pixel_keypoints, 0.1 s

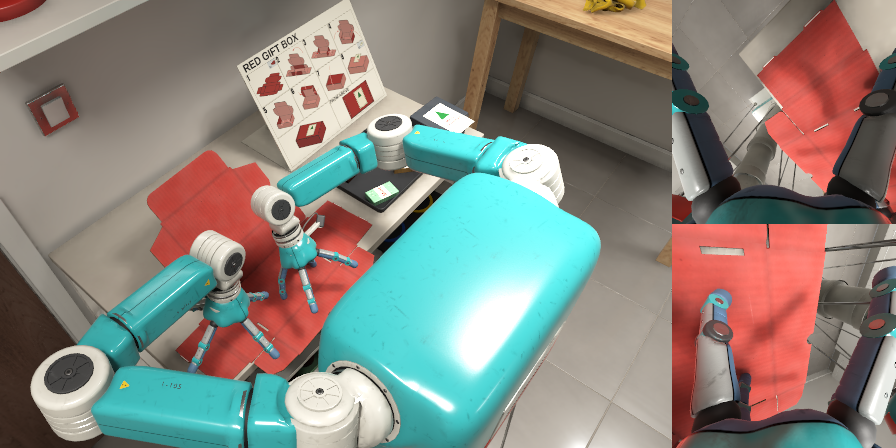R -46 129 1180, 36 77 52, 8 53 -84, 126, tips 0 -73 123, 96 0 108, 0 98 106, -72 0 123. L -198 214 1042, -1 76 65, -85 -35 39, 126, tips 0 105 99, 104 0 100, 0 -104 100, -104 0 100. Base. Camera 1901, -2 -64 -76

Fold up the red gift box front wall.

R455528509477561506479623505t500502501i502500498m500500500r498500499 L410616487391653493448709481t500500500i501500498m500498498r498500498 B500500500
